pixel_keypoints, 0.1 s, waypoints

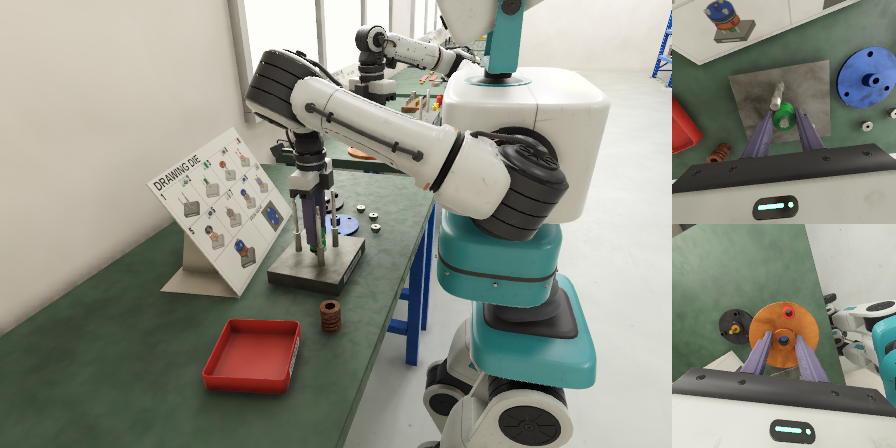R 97 -218 1116, 5 88 46, 63 33 -70, 44. L -45 24 957, 5 88 47, 36 -45 82, 39. Base. Camera 1394, -5 -88 -47

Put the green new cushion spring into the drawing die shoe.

R534309498528374495542380501 L477449505482516488479523521 B500500500
